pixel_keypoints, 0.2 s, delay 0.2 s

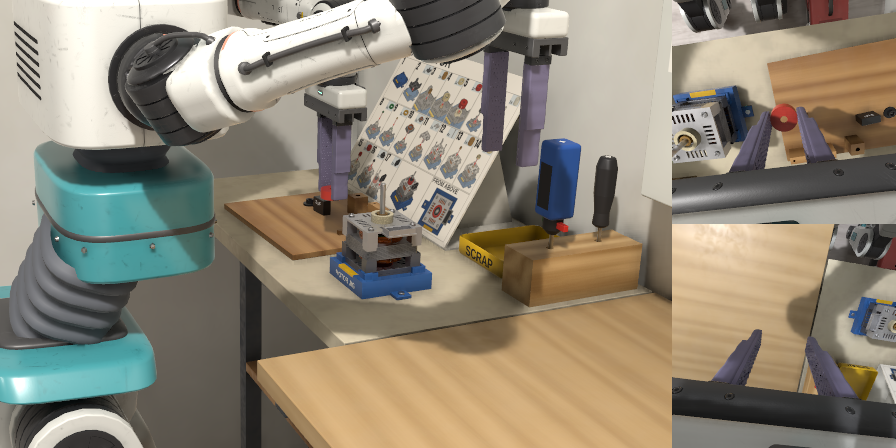R 204 -89 1265, -2 95 31, -41 -29 86, 64. L -5 -57 1670, -2 95 32, -42 -30 86, 37. Base. Camera 575, 2 -95 -31

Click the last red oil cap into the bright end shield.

R679234500691398500652374500 L525299450515412449530424453 B500500500
